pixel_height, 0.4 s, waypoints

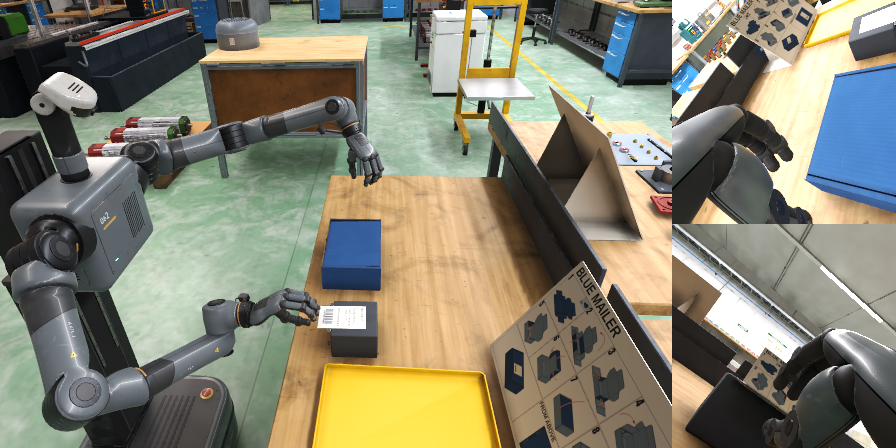R -91 763 804, 86 50 -7, 50 -87 -3, 30, tips 16 24 123, 26 70 125, 6 70 124, -15 70 121. L 59 629 1268, 0 100 -1, -64 1 77, 50, tips 17 -10 124, 26 -76 125, 6 -76 125, -15 -77 121. Base. Camera 843, -2 53 85, 100 4 0

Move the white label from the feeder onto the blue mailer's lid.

R319314078500500500500t500500500i500500500r500500500 L361177214500500500485t500493500i500508500m500508500r500508500 B500500500
